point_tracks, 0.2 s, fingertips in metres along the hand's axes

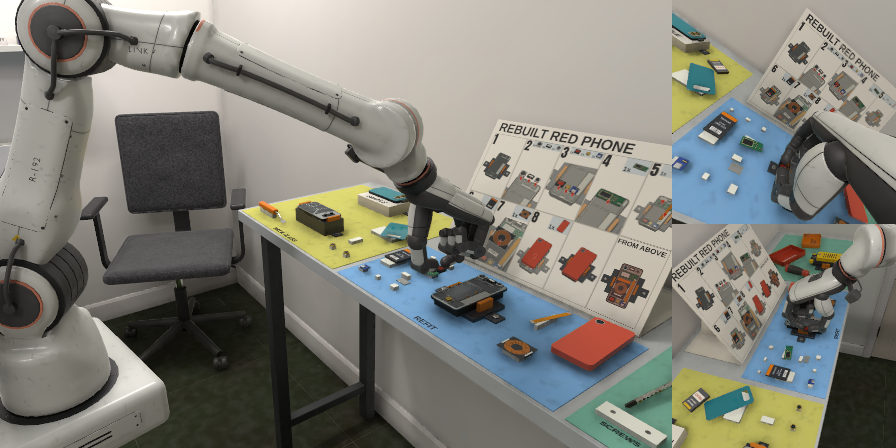R 180 81 871, 2 93 36, 87 -19 46, 0, tips 25 51 154, 26 81 157, 9 62 94, -14 59 84, -31 57 76. Camera 433, -2 -93 -35
0: (444.0, 204.1, 0.828)
1: (435.1, 271.5, 0.867)
2: (444.1, 268.8, 0.876)
3 thumb: (0.025, 0.051, 0.154)
4 index: (0.026, 0.081, 0.157)
5 middle: (0.009, 0.062, 0.094)
6 ring: (-0.014, 0.059, 0.084)
7 little: (-0.031, 0.057, 0.076)

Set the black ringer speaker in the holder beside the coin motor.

0: (446.5, 213.6, 0.792)
1: (436.7, 283.7, 0.830)
2: (446.1, 280.9, 0.839)
3 thumb: (0.025, 0.053, 0.154)
4 index: (0.026, 0.079, 0.156)
5 middle: (0.009, 0.063, 0.095)
7 little: (-0.029, 0.057, 0.077)
